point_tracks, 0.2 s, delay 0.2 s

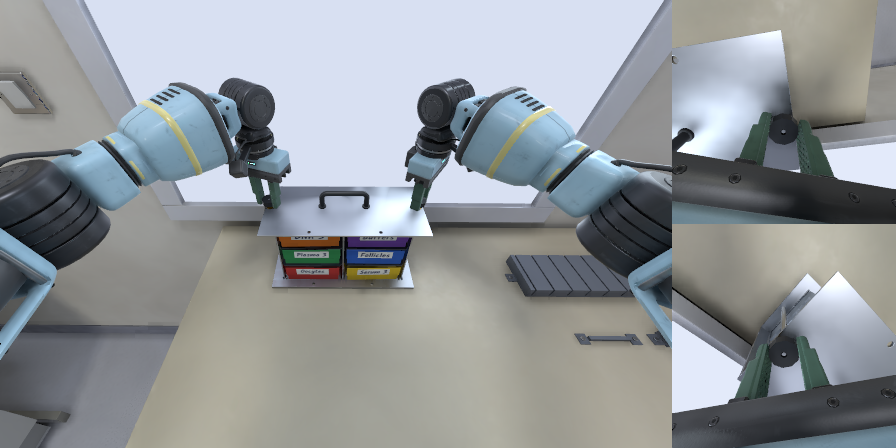R 186 -53 599, 0 72 69, -59 56 -59, 30. L -151 -54 598, 0 72 70, -93 -26 26, 30. Base. Head 0 44. Camera 593, 0 -72 -69
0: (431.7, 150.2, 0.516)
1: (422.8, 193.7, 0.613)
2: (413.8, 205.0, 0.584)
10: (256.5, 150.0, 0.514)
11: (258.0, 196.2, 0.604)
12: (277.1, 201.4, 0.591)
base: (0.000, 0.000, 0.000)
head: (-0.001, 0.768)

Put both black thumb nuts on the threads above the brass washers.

0: (431.6, 150.2, 0.516)
1: (424.0, 192.1, 0.618)
2: (412.3, 206.7, 0.580)
10: (256.5, 150.0, 0.514)
11: (255.1, 195.5, 0.606)
12: (280.0, 202.3, 0.589)
head: (-0.003, 0.768)
